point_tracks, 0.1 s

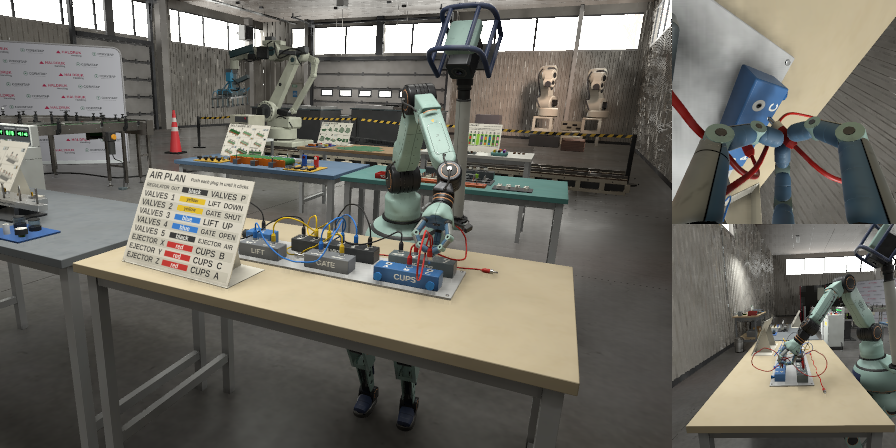R 258 81 1316, -30 87 -38, -30 -47 -83, 9, tips 0 -9 129, 13 5 133, -13 5 133. Base. Camera 510, 3 -97 -25
0: (438.5, 214.5, 1.362)
1: (429.6, 254.5, 1.328)
2: (428.2, 250.1, 1.304)
3: (0.000, -0.009, 0.129)
4: (0.013, 0.005, 0.133)
5: (-0.013, 0.005, 0.133)
base: (0.000, 0.000, 0.000)

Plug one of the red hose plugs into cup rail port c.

0: (438.4, 214.5, 1.362)
1: (429.4, 253.8, 1.325)
2: (428.4, 250.8, 1.308)
3: (0.000, -0.008, 0.130)
4: (0.005, 0.003, 0.127)
5: (-0.004, 0.002, 0.127)
